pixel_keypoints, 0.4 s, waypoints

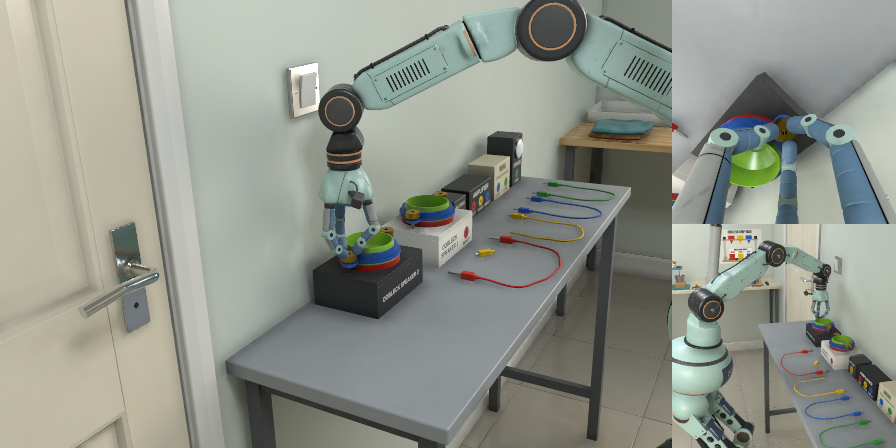R 22 43 1233, 5 95 32, -95 -6 30, 17, tips 0 -15 144, 19 2 145, -9 13 144. Base. Camera 566, -5 -94 -33

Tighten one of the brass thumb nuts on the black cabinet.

R511423503529520503499519502t500489503i503512503m486499503 B500500500
